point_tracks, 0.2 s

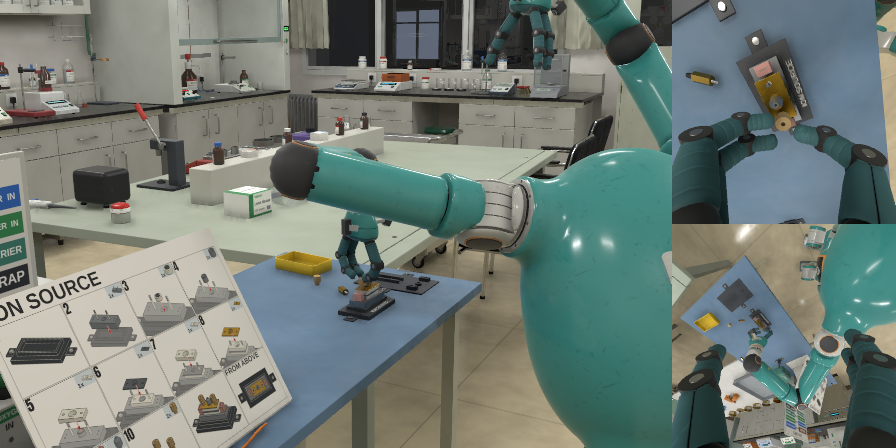R 343 -314 1484, -22 97 12, 48 22 -85, 126, tips 0 -75 146, 12 74 147, -12 74 147. L 50 114 1585, 1 97 24, 56 20 -81, 16, tips 0 18 130, 12 -17 132, -12 -14 129. Base. Camera 567, -1 -97 -24
0: (530.7, -5.3, 1.469)
1: (490.0, 56.5, 1.546)
2: (541.9, 59.4, 1.422)
3: (0.000, -0.075, 0.146)
4: (0.012, 0.074, 0.147)
5: (-0.012, 0.074, 0.147)
10: (359.4, 221.6, 1.556)
11: (365.0, 281.1, 1.571)
12: (354.5, 276.6, 1.600)
13: (0.000, 0.018, 0.130)
14: (0.012, -0.017, 0.132)
15: (-0.012, -0.014, 0.129)
base: (0.000, 0.000, 0.000)

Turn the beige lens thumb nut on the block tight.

0: (530.7, -5.3, 1.469)
1: (489.9, 56.5, 1.546)
2: (541.9, 59.5, 1.422)
10: (360.5, 221.7, 1.555)
11: (369.1, 280.2, 1.576)
12: (352.6, 277.6, 1.594)
13: (0.000, 0.018, 0.129)
14: (0.012, -0.018, 0.131)
15: (-0.012, -0.016, 0.130)
